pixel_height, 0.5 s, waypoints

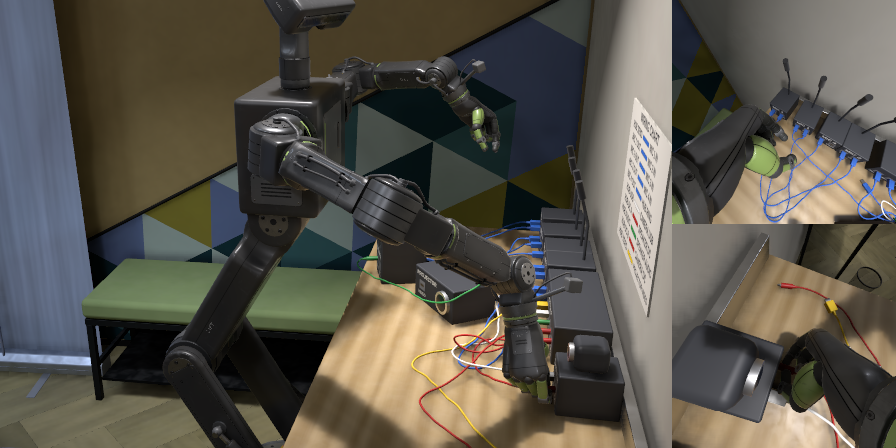R 376 764 1194, 42 88 23, -25 35 -90, 0, tips 14 38 105, 18 57 108, 6 45 62, -10 44 55, -22 42 51. L 387 501 1910, 18 83 -53, -75 -22 -62, 13, tips 15 -27 124, 15 -67 125, 7 -43 74, -10 -40 66, -21 -39 60. Base. Camera 794, 0 35 94, 100 0 0

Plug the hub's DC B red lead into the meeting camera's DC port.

R549391030501495499500t502509495i502489495m500500500r500500500l500500500 L490146292500500500499t500501500i500500500m500500500l500500500 B500500500
